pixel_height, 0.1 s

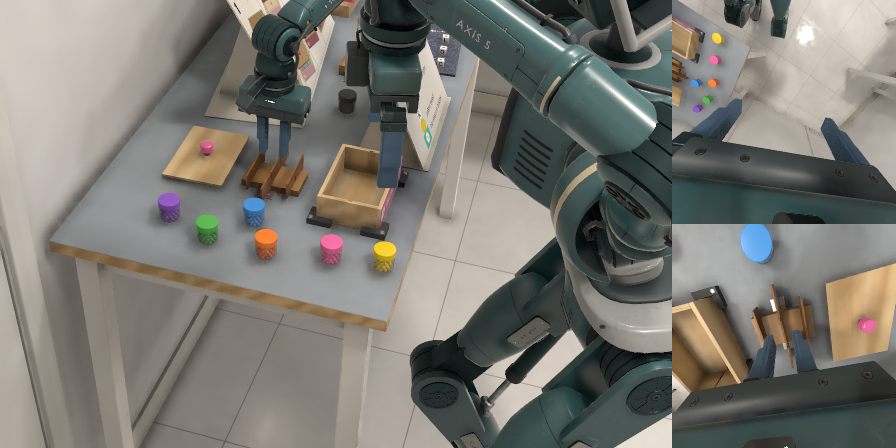R -57 946 1331, -1 100 0, -96 -1 28, 24. L 81 584 839, 0 100 0, 5 0 -100, 110. Base. Camera 1024, 3 64 77, 100 -5 0

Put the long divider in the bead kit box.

R273152068500500500500 L382141440 B500500500
